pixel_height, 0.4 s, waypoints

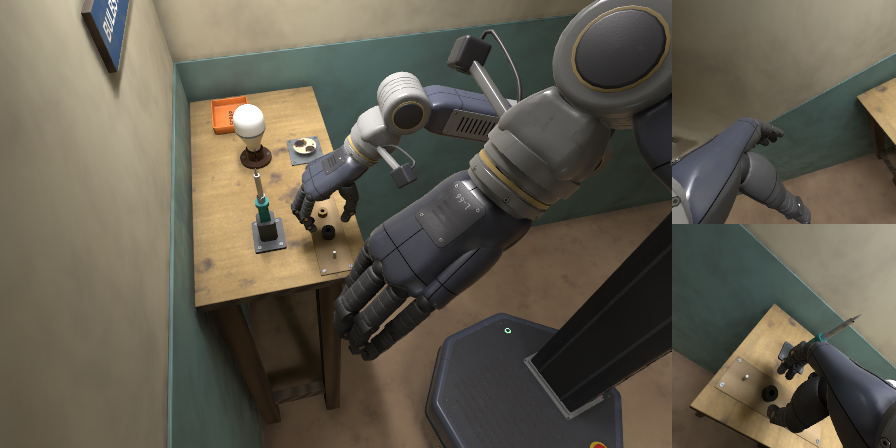R -15 569 462, 0 100 0, -97 0 -23, 44, tips 15 17 124, 24 76 126, 6 76 125, -9 40 66, -21 39 59. L 60 345 193, 0 100 0, 91 0 42, 96, tips 15 12 123, 21 -106 124, 4 -106 125, -13 -107 122, -28 -104 102. Base. Camera 619, 0 78 62, 100 0 0

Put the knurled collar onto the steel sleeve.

R328229019500500500501t500500500i500500500m500500500r500501500l500500500 L402291274500500500500 B500500500
